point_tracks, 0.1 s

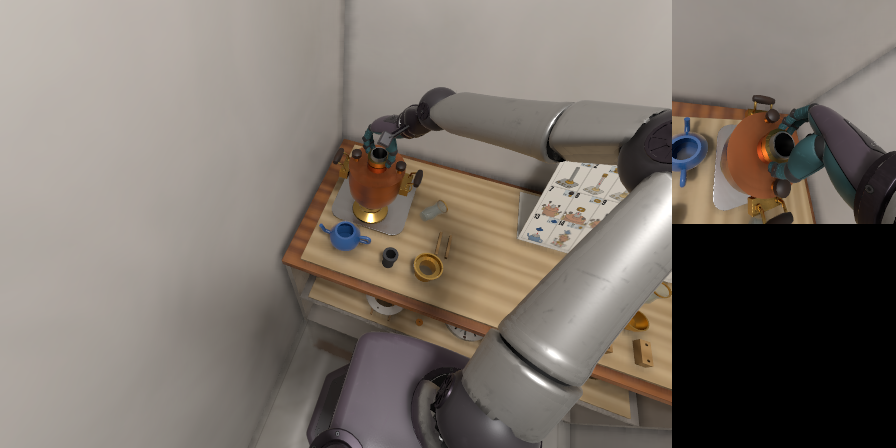R 111 -176 795, 0 51 86, -60 -68 41, 52, tips 15 12 124, 24 79 126, 6 79 125, -10 43 56, -22 42 51. Base. Camera 858, 0 -51 -86
0: (384.6, 116.4, 0.692)
1: (387.7, 162.7, 0.780)
2: (369.2, 146.0, 0.810)
3: (0.015, 0.012, 0.124)
4: (0.024, 0.079, 0.126)
5: (0.006, 0.079, 0.125)
6: (-0.010, 0.043, 0.056)
7: (-0.022, 0.042, 0.051)
base: (0.000, 0.000, 0.000)

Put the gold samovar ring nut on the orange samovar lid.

0: (384.8, 116.9, 0.693)
1: (382.9, 162.8, 0.782)
2: (374.2, 147.2, 0.810)
3: (0.016, 0.036, 0.120)
4: (0.023, 0.069, 0.124)
5: (0.006, 0.068, 0.123)
